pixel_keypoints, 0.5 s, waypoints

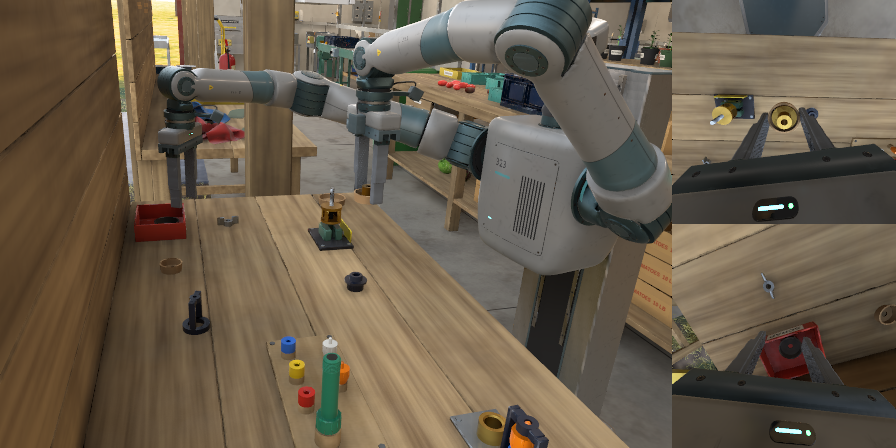R -356 -63 1265, -5 93 36, -18 35 -92, 68. L 64 -62 1078, -4 93 36, 43 34 -83, 55. Base. Camera 494, 5 -93 -36

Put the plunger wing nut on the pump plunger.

R384386522400453513370464529 L499348619502434623490422607 B500500500
